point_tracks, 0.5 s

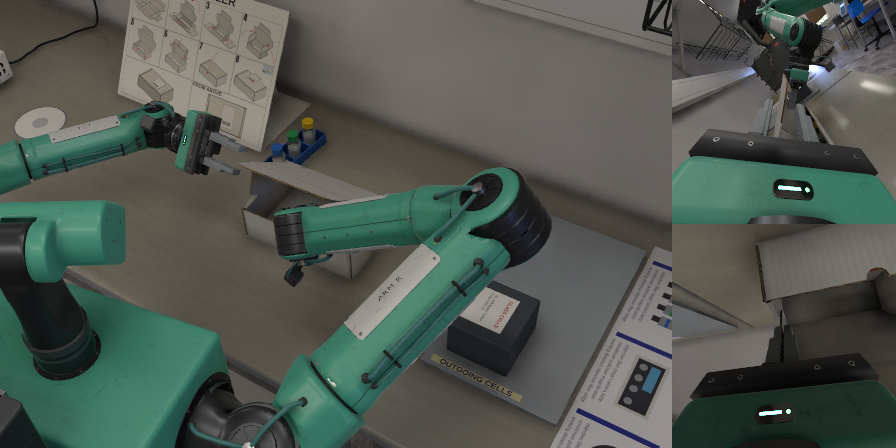R 32 0 1480, 44 -7 90, -85 -36 38, 2. L -181 -117 1503, 77 35 -53, -28 94 22, 32. Base. Camera 1177, -5 -69 -72
0: (322.6, 228.0, 1.373)
1: (358.5, 225.2, 1.476)
2: (347.6, 220.7, 1.485)
10: (188.3, 137.9, 1.566)
11: (230.2, 171.8, 1.508)
12: (237.6, 144.0, 1.497)
base: (0.000, 0.000, 0.000)

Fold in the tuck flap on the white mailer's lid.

0: (322.6, 228.6, 1.373)
1: (358.0, 225.0, 1.476)
2: (348.2, 220.9, 1.484)
10: (198.3, 142.6, 1.552)
11: (243.1, 168.4, 1.490)
12: (246.1, 157.5, 1.486)
